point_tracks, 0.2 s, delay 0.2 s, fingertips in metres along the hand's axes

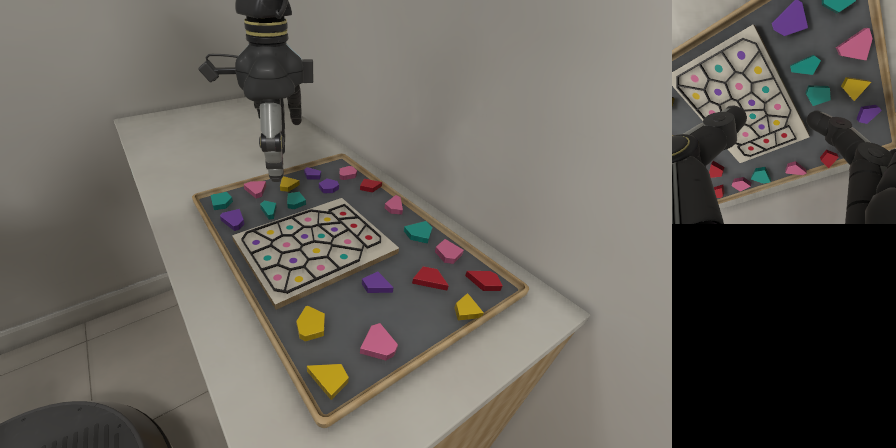R -102 -124 613, -2 79 62, -6 -62 78, 64, tips 0 -52 176, 30 125 157, 0 35 178, -30 125 157. Camera 444, 2 -79 -62
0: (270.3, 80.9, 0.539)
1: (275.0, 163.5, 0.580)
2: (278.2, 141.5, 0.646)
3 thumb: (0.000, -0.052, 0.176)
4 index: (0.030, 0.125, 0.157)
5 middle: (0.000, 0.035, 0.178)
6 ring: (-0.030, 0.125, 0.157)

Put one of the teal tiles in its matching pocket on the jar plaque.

0: (280.8, 100.1, 0.590)
1: (282.6, 171.5, 0.641)
2: (288.0, 156.0, 0.689)
3 thumb: (0.000, -0.034, 0.176)
5 middle: (0.000, 0.029, 0.178)
